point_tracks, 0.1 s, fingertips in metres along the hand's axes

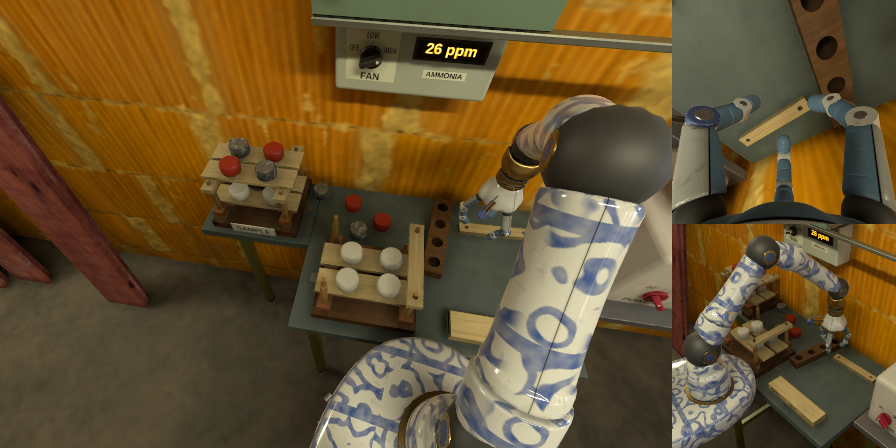R 367 -4 784, 0 58 81, -27 -78 56, 61, tips 0 -39 147, 33 20 146, -33 19 147. Base. Head 18 55. Camera 1556, 0 -57 -82
0: (502.7, 189.5, 0.686)
1: (490.6, 234.6, 0.761)
2: (473.4, 209.3, 0.806)
3 thumb: (0.000, -0.039, 0.147)
4 index: (0.033, 0.020, 0.146)
5 middle: (-0.033, 0.019, 0.147)
base: (0.000, 0.000, 0.000)
head: (0.308, 0.960)

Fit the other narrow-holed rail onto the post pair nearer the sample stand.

0: (508.3, 190.1, 0.718)
1: (493.7, 233.5, 0.793)
2: (481.5, 208.2, 0.840)
3 thumb: (0.000, -0.038, 0.147)
